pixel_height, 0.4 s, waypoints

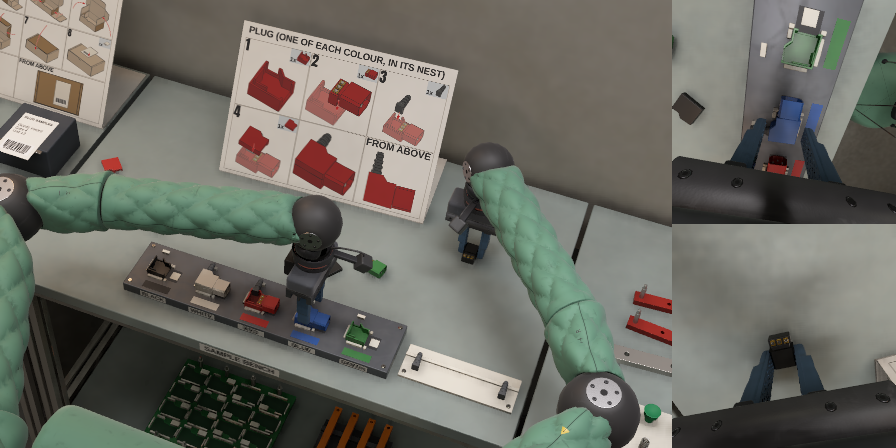R 323 1514 1376, 0 100 0, -93 0 38, 26. L 22 1472 1193, -1 100 0, -39 0 -92, 44. Base. Camera 1532, 3 73 69, 100 -5 0

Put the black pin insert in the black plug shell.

R472241037500501500488 L283266110500489500500 B500500500
